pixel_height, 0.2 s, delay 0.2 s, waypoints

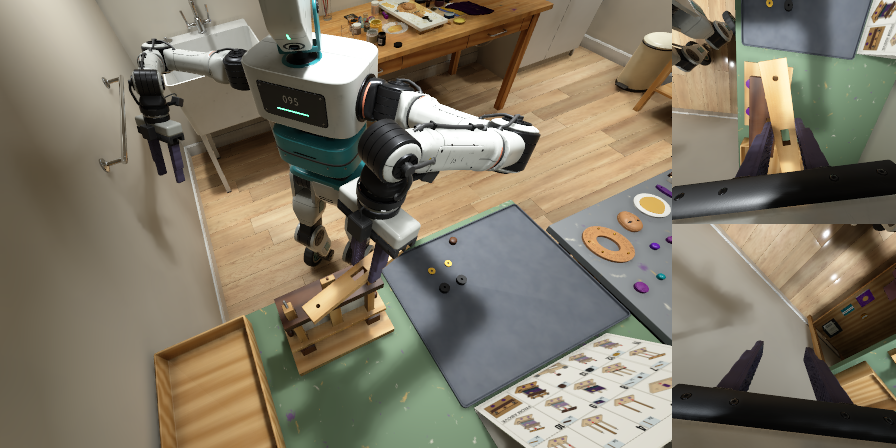R -550 641 678, -16 94 -30, 88 0 -47, 66. L 13 522 278, -12 99 -8, 63 1 -78, 35. Base. Camera 906, -7 81 59, 100 8 0

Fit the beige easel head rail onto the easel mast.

R170173265500500500500 L336265378500528500492 B500500500
